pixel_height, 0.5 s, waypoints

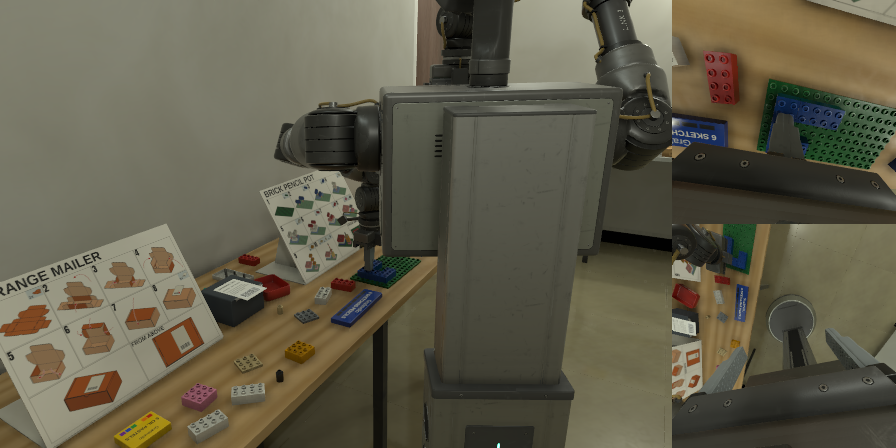R 260 148 1127, 0 100 0, 100 0 -5, 110. L 80 591 1352, -4 100 3, 55 0 84, 0. Base. Camera 633, -1 32 95, 100 3 0

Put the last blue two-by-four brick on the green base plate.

R454120485 L368230151501500500540 B500500500
